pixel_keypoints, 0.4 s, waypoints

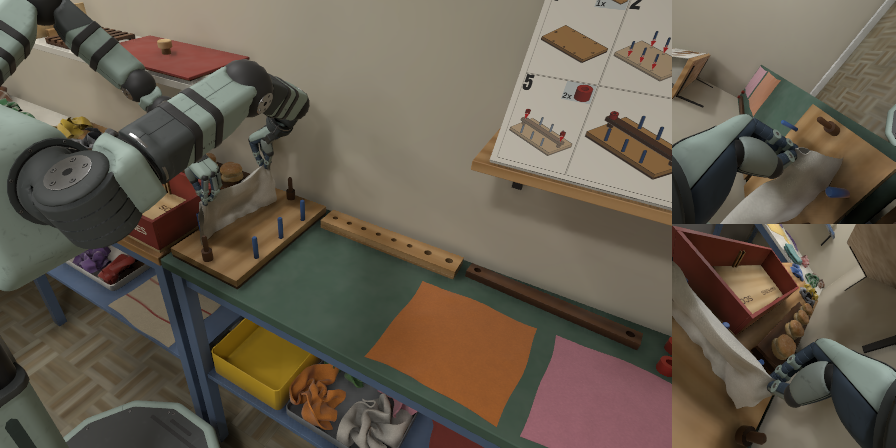R -186 -153 1161, -1 81 58, -83 -33 45, 0, tips 13 30 104, 18 39 104, 6 38 105, -11 38 103. L -295 -58 1022, 0 82 57, -83 -32 45, 0, tips 14 -39 102, 20 -46 107, 4 -43 104, -11 -38 102. Base. Camera 694, 2 -81 -58

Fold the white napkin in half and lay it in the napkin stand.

R428354502436421500430418500t503522491i498485492m498493496r500501500 L366400502372470500378474500t502484492i496521491m500506496r500500500 B500500500
